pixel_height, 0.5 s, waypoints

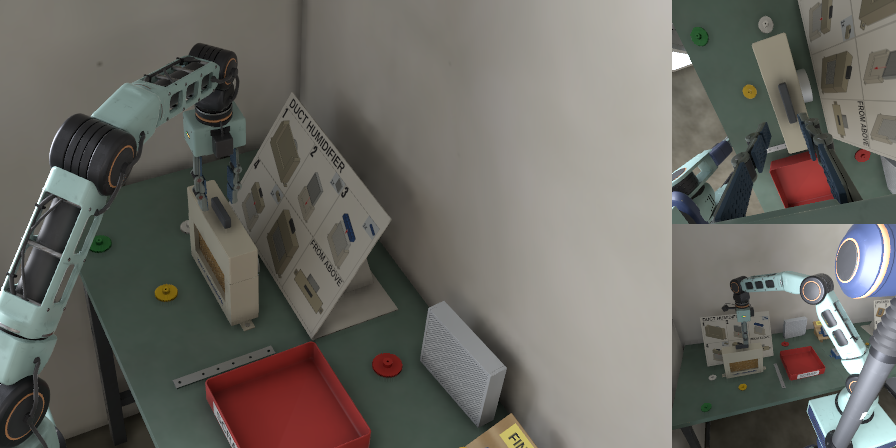R -158 1240 1377, 0 100 0, 91 0 42, 44. Base. Camera 1507, 3 69 73, 100 -5 0

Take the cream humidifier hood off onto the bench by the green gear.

R214188262501499500500 B500500500
